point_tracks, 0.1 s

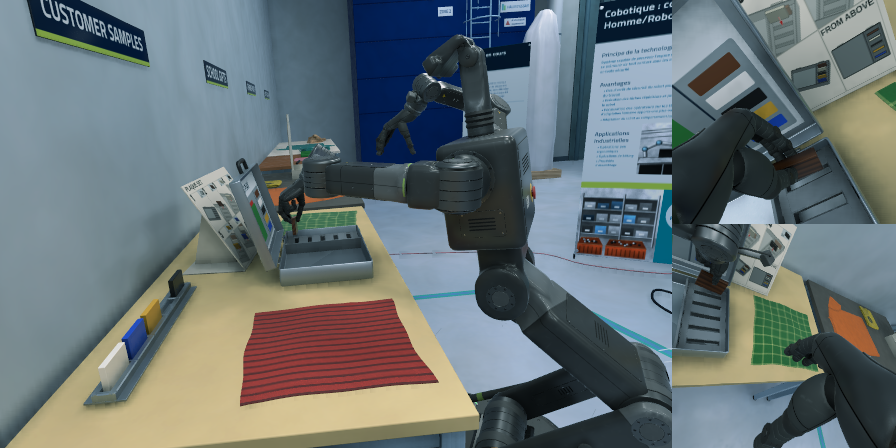R 199 -243 1411, 7 96 26, -88 -6 47, 96, tips 15 -12 123, 21 106 124, 4 106 125, -13 107 122, -28 104 102. L -139 -19 1392, 6 94 35, 99 -9 7, 7, tips 15 -35 125, 24 -57 126, 6 -58 125, -10 -43 56, -22 -42 51. Base. Camera 1245, -7 -96 -26
0: (393.4, 113.4, 1.380)
1: (411.4, 150.0, 1.384)
2: (378.5, 150.7, 1.439)
3: (0.015, -0.012, 0.123)
4: (0.021, 0.106, 0.124)
5: (0.004, 0.106, 0.125)
6: (-0.013, 0.107, 0.122)
7: (-0.028, 0.104, 0.102)
10: (289.1, 182.0, 1.351)
11: (296.9, 216.9, 1.393)
12: (288.7, 217.7, 1.391)
13: (0.015, -0.035, 0.125)
14: (0.024, -0.057, 0.126)
15: (0.006, -0.058, 0.125)
16: (-0.010, -0.043, 0.056)
17: (-0.022, -0.042, 0.051)
base: (0.000, 0.000, 0.000)

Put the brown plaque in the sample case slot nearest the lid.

0: (393.4, 113.3, 1.380)
1: (411.4, 150.0, 1.384)
2: (378.5, 150.6, 1.439)
10: (289.7, 187.9, 1.357)
11: (296.3, 222.6, 1.399)
12: (290.2, 223.1, 1.398)
13: (0.016, -0.051, 0.120)
14: (0.022, -0.048, 0.123)
15: (0.006, -0.051, 0.122)
17: (-0.021, -0.041, 0.051)
